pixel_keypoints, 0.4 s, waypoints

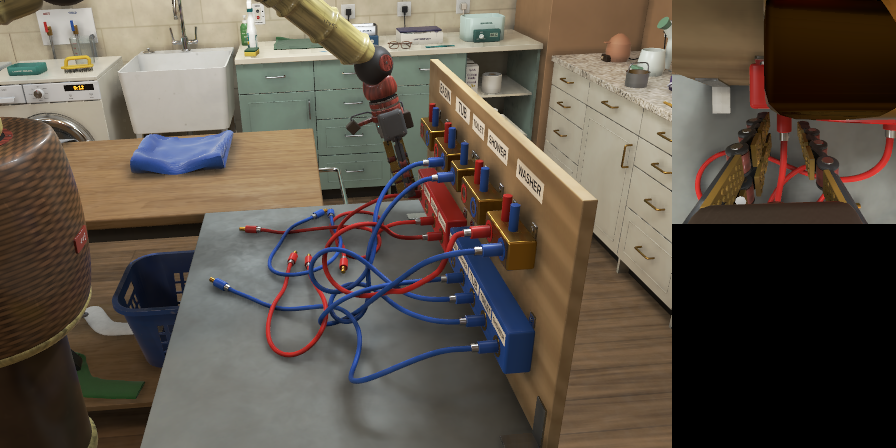R 161 -86 1397, 29 90 33, 11 31 -94, 31. Base. Camera 664, -4 -90 -44

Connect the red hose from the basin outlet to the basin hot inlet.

R548338481560411480562419484
